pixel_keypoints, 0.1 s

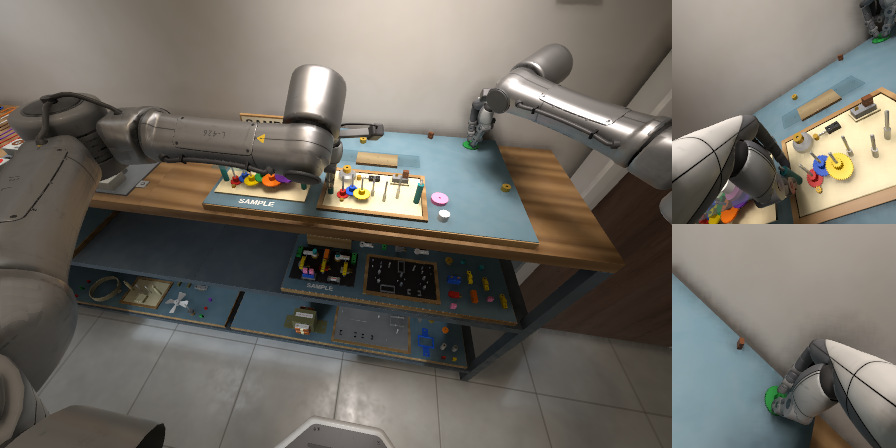R 372 -230 748, 0 68 74, -1 -74 68, 0, tips 16 38 135, 17 63 136, 7 47 80, -11 44 71. L -13 -101 590, 0 68 73, 1 73 -68, 5, tips 16 -35 133, 18 -65 135, 7 -47 69, -11 -45 61. Base. Camera 1296, 0 -68 -74

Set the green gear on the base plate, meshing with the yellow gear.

R654302493636372497635369490t501510496i502490496m500500497r500500498 L491322454492415456492401465t499504500i499494500m500501505r500501507 B500500500
